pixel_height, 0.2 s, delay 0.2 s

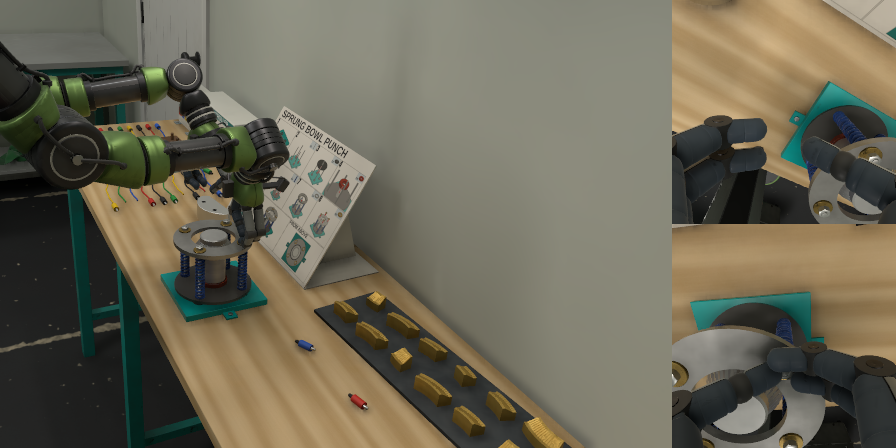R -124 649 1214, 1 100 0, 50 0 -87, 0, tips 0 -10 128, 12 -2 126, -12 12 132. L -226 619 1373, 0 100 0, 80 0 -61, 24, tips 0 21 129, 12 -20 131, -12 -19 130. Base. Camera 783, 4 44 90, 100 -9 0

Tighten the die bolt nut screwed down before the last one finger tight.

R244241132500500500523t500485501i500517503m500510499 L206190164500500500501t500500500i500500500m500500500 B500500500
